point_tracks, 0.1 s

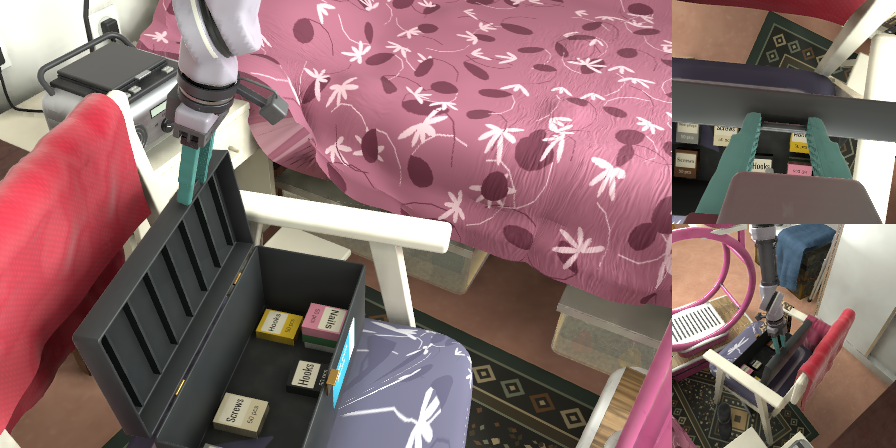R -185 -52 872, -26 68 68, 25 -64 73, 36. Camera 1269, -1 -76 -65
0: (203.0, 108.4, 0.790)
1: (182.6, 195.9, 0.851)
2: (200.2, 170.2, 0.892)

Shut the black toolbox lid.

0: (228.4, 112.4, 0.786)
1: (203.7, 197.9, 0.849)
2: (218.9, 174.6, 0.886)
